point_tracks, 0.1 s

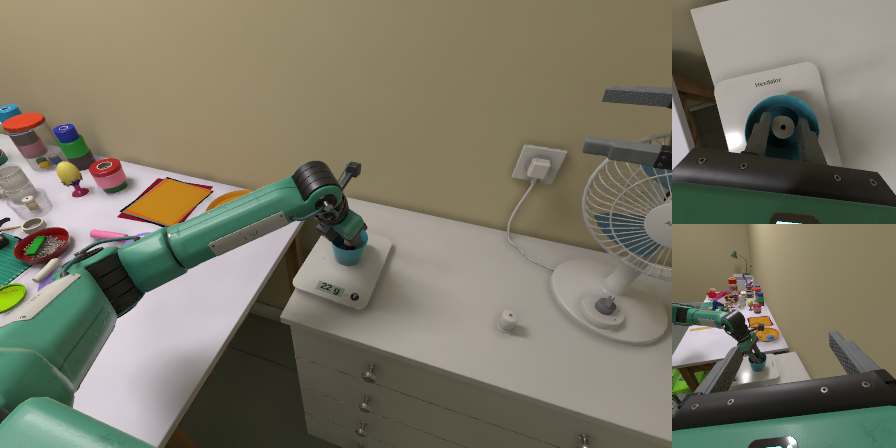R 362 -141 475, -79 -29 54, 55 -70 45, 110. L 33 31 783, 32 45 83, 70 49 -53, 33. Camera 624, 0 -74 -68
0: (728.6, 130.8, 0.410)
1: (593.3, 147.2, 0.446)
2: (614.1, 91.9, 0.504)
10: (332.6, 211.1, 0.683)
11: (358.6, 243.3, 0.769)
12: (341.6, 231.2, 0.797)

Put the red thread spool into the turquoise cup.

0: (728.5, 131.0, 0.410)
1: (593.2, 147.4, 0.446)
2: (614.1, 92.0, 0.504)
10: (331.1, 194.3, 0.654)
11: (358.7, 229.6, 0.740)
12: (341.0, 217.7, 0.768)
